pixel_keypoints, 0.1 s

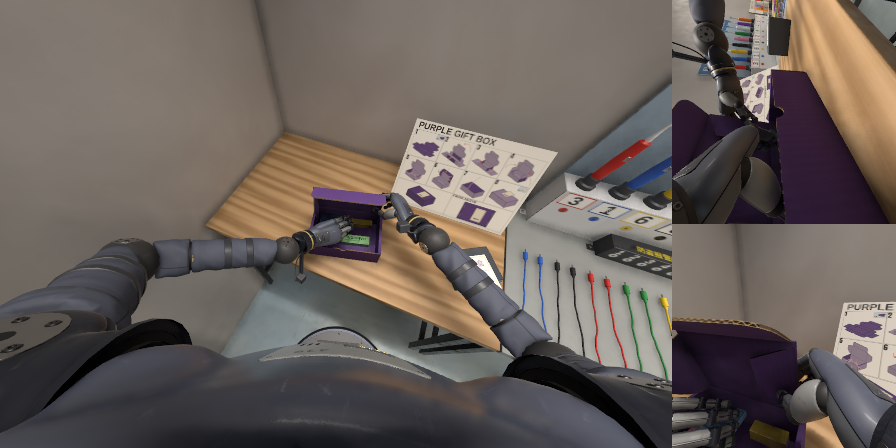R 124 -51 726, -64 5 76, 12 -98 17, 0, tips 15 45 120, 22 60 125, 5 59 125, -11 58 122, -28 59 109. L -10 16 770, 10 -30 95, -99 9 13, 96, tips 15 12 123, 21 -106 124, 3 -107 125, -13 -107 122, -29 -104 102. Base. Head 5 59. Camera 723, 0 -52 -86

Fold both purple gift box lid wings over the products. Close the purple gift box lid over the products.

R570468502537479501537471502t499531480i498479491m500491496r500492496l500500500 L493520521481504518513499518t500500500i500500500m500500500r500500500l500500500 B500500500
